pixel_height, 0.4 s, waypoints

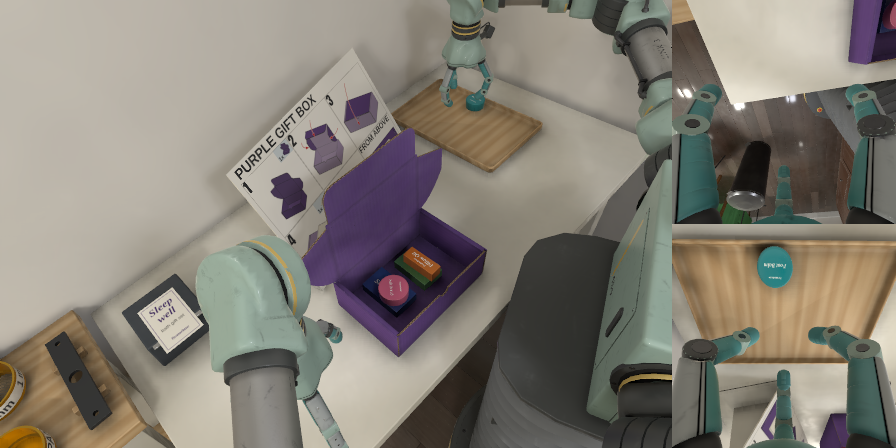R 208 699 962, 0 100 -1, 23 -1 -97, 64, tips 0 -40 146, 35 19 146, -35 20 146. L -111 561 209, 0 100 0, 45 0 89, 142, tips 0 82 147, 71 -41 147, -71 -41 147. Base. Camera 798, -10 76 64, 99 13 0

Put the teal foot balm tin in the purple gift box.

R476077091501500500501t500500500i500500500m501499500 L304392237 B500500500
